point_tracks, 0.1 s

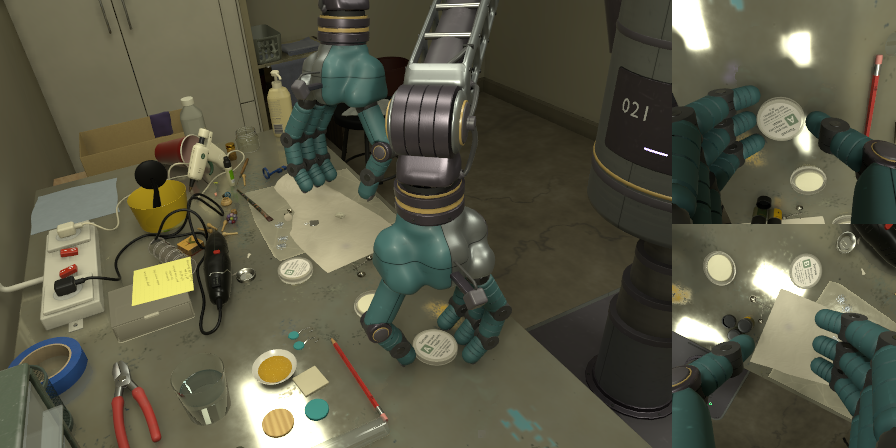R 10 -82 945, -1 91 42, -81 -25 53, 78, tips 0 -55 232, 37 51 235, 0 51 235, -37 52 235. L 143 172 774, 12 82 56, -94 27 -20, 66, tips 0 44 231, 37 -42 234, 0 -50 235, -37 -40 233. Camera 610, -10 -83 -55
0: (341.3, 110.8, 0.894)
1: (363.1, 183.0, 0.919)
2: (318.9, 171.8, 0.971)
3: (0.000, -0.055, 0.232)
4: (0.037, 0.051, 0.235)
5: (0.000, 0.051, 0.235)
6: (-0.037, 0.052, 0.235)
10: (430.1, 277.2, 0.708)
11: (405.0, 348.5, 0.766)
12: (457.5, 330.5, 0.783)
13: (0.000, 0.044, 0.231)
14: (0.037, -0.042, 0.234)
15: (0.000, -0.050, 0.235)
16: (-0.037, -0.040, 0.233)

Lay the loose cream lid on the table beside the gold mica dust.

0: (344.5, 125.6, 0.866)
1: (368.7, 198.6, 0.895)
2: (322.0, 186.5, 0.945)
4: (0.037, 0.052, 0.235)
6: (-0.037, 0.051, 0.235)
10: (433.3, 263.7, 0.688)
11: (402.9, 339.8, 0.745)
12: (466.5, 317.6, 0.764)
13: (0.000, 0.055, 0.232)
14: (0.037, -0.049, 0.235)
15: (0.000, -0.055, 0.234)
16: (-0.037, -0.049, 0.234)
